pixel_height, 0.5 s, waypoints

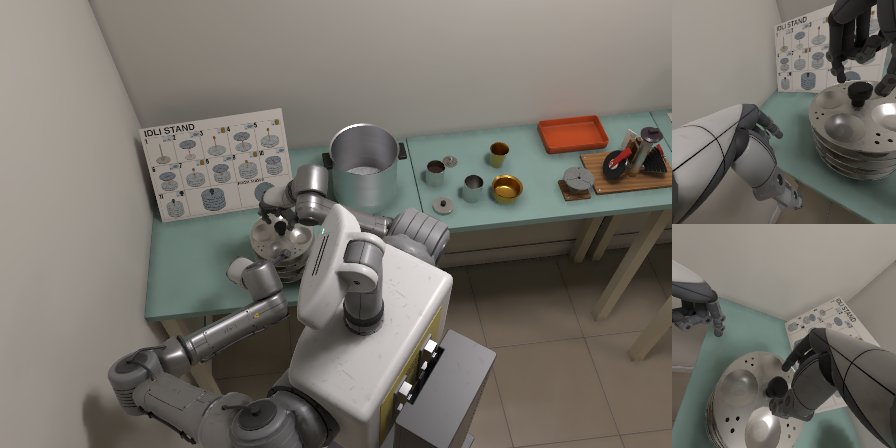R -218 1367 996, 0 100 0, -92 0 40, 28, tips 13 20 134, 16 82 136, 7 47 80, -11 43 71. L -277 1419 854, 15 97 20, 82 -1 -57, 61, tips 10 1 134, 16 -103 136, 7 -47 80, -11 -44 71. Base. Camera 1564, -4 81 59, 100 5 0

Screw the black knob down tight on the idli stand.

R278221202500500500508t499493501i501509501m499501512r500500500 L255278144t500500500i500500500m500500500r500500500 B500500500
